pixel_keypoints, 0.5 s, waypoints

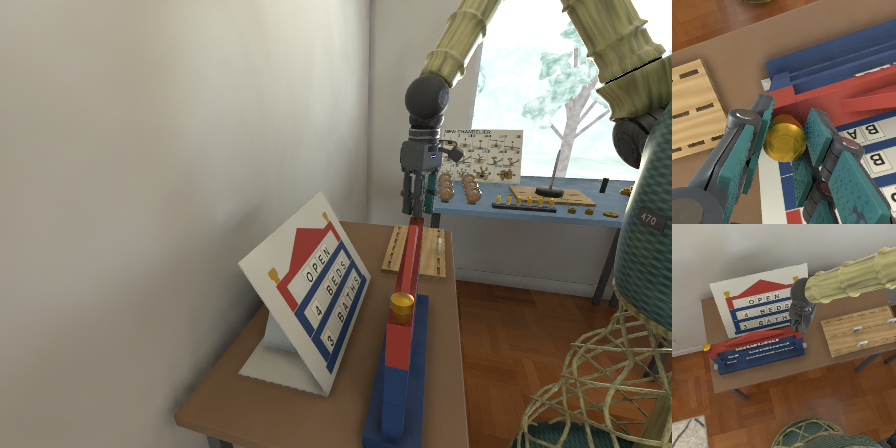R 188 -41 731, 2 92 38, -78 26 -58, 27. Camera 515, -2 -92 -39

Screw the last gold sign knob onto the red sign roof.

R586393498586473479577471523
